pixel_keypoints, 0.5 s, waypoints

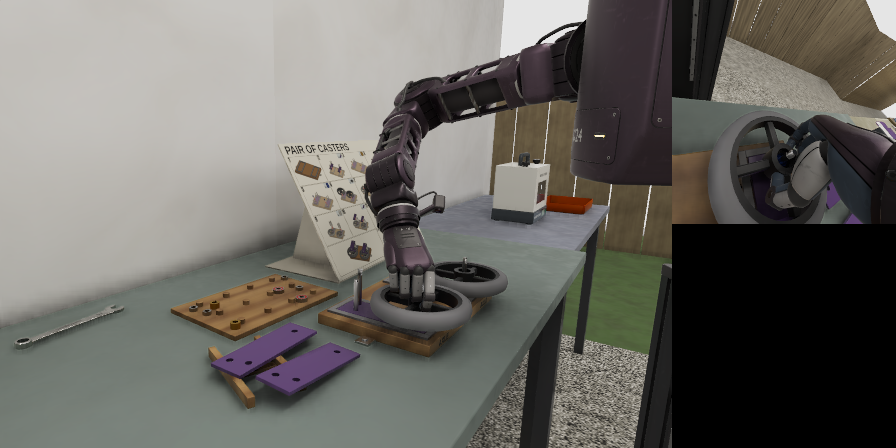R 120 120 676, 6 97 23, 13 22 -97, 19, tips 13 17 91, 14 59 91, 5 38 53, -8 36 47, -19 35 43. Base. Camera 307, 1 -98 -21

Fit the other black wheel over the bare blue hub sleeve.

R578496517578613493583621514t500508497i502490496m500500501r500499500l500500500 B500500500
